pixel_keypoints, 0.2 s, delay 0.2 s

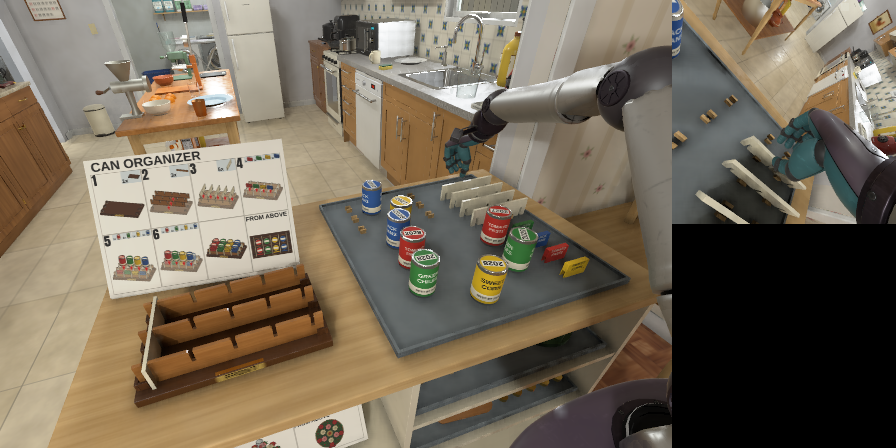R 349 -152 951, 20 76 61, -43 -49 76, 21, tips 15 29 125, 21 65 125, 4 65 125, -13 66 122, -28 68 109. Base. Camera 528, -5 -82 -57

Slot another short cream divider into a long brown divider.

R621365505624426508616420501t500500499i500500499m500500500r500500500l500500500 B500500500
